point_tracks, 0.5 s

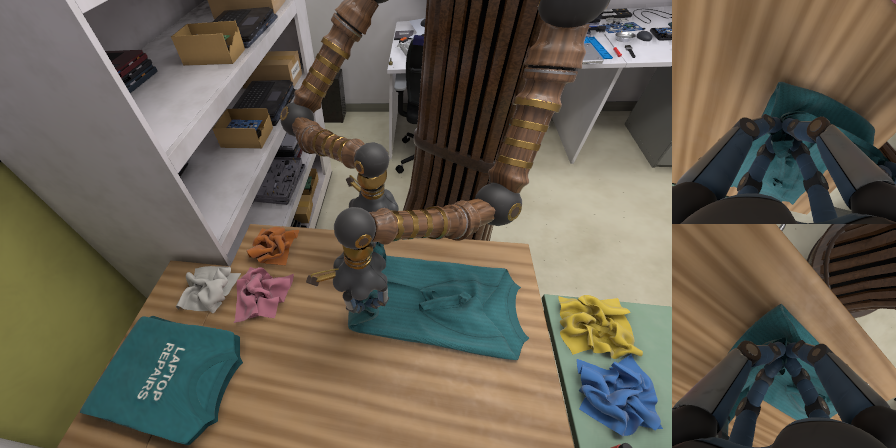R 113 38 1003, 11 66 74, 97 10 -23, 5, tips 0 -10 179, 11 5 180, -2 15 176, -15 -1 172. L 68 195 871, 11 66 74, -85 -32 42, 5, tips 0 10 179, 14 -3 180, -1 -15 175, -16 -1 179. Base. Camera 1699, -11 -66 -74
0: (372.3, 207.5, 0.914)
1: (369.0, 235.3, 1.006)
2: (377.5, 236.2, 1.000)
3: (0.000, -0.010, 0.179)
4: (0.011, 0.005, 0.180)
5: (-0.002, 0.015, 0.176)
6: (-0.015, -0.001, 0.172)
10: (358.8, 273.0, 0.782)
11: (357.3, 296.8, 0.876)
12: (366.0, 300.9, 0.865)
13: (0.000, 0.010, 0.179)
14: (0.014, -0.003, 0.180)
15: (-0.001, -0.015, 0.175)
16: (-0.016, -0.001, 0.179)
base: (0.000, 0.000, 0.000)

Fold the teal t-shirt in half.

0: (372.3, 207.3, 0.915)
1: (370.1, 235.3, 1.006)
2: (376.8, 236.0, 1.001)
3: (0.000, 0.011, 0.165)
4: (-0.022, 0.000, 0.157)
5: (0.000, -0.008, 0.161)
6: (-0.001, 0.000, 0.164)
10: (358.9, 272.8, 0.781)
11: (358.3, 296.8, 0.875)
12: (365.2, 300.0, 0.866)
13: (0.000, -0.011, 0.166)
14: (-0.020, 0.000, 0.157)
15: (0.000, 0.005, 0.162)
16: (0.016, 0.000, 0.159)
